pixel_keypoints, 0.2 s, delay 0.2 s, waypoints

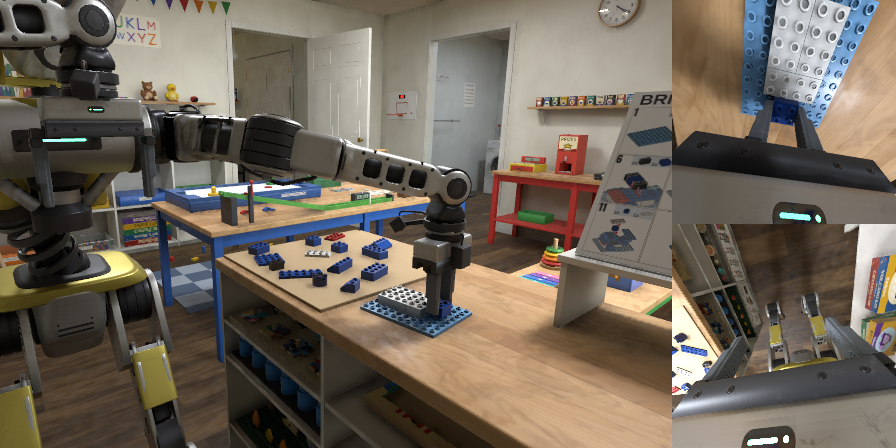R -312 -42 585, -1 97 23, -78 14 -61, 110. L 181 140 768, -1 97 23, 71 -15 69, 30. Base. Camera 1144, 1 -97 -23

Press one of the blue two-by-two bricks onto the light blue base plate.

R255312499 L605524505604618491598623518 B501500500
